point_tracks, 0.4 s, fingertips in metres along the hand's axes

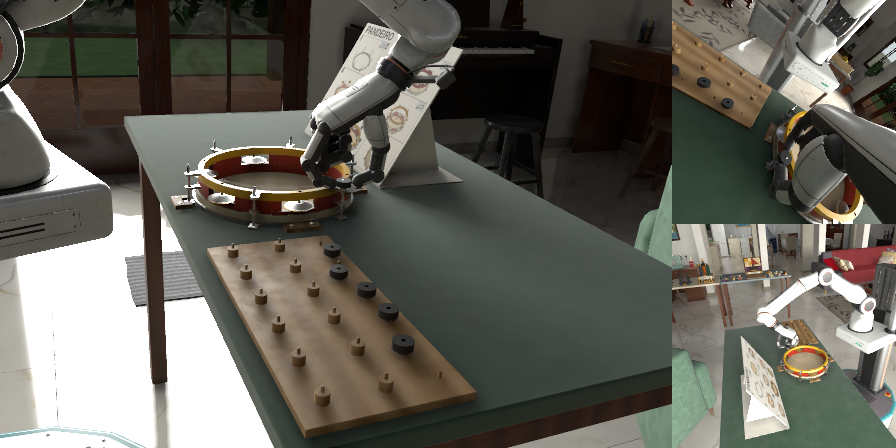R 11 -59 1120, -6 92 40, -96 5 -28, 14, tips 25 41 155, 25 89 157, 9 64 89, -14 60 80, -31 59 72. Base. Camera 426, 6 -92 -38
0: (346.7, 117.7, 1.072)
1: (351.6, 187.5, 1.125)
2: (331.9, 188.3, 1.115)
3 thumb: (0.025, 0.041, 0.155)
4 index: (0.025, 0.089, 0.157)
5 middle: (0.009, 0.064, 0.089)
6 ring: (-0.014, 0.060, 0.080)
7 little: (-0.031, 0.059, 0.072)
base: (0.000, 0.000, 0.000)

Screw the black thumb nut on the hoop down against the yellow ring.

0: (345.7, 117.5, 1.072)
1: (345.7, 185.4, 1.132)
2: (334.9, 190.6, 1.105)
4 index: (0.025, 0.092, 0.157)
5 middle: (0.009, 0.061, 0.102)
6 ring: (-0.014, 0.058, 0.088)
7 little: (-0.030, 0.057, 0.079)
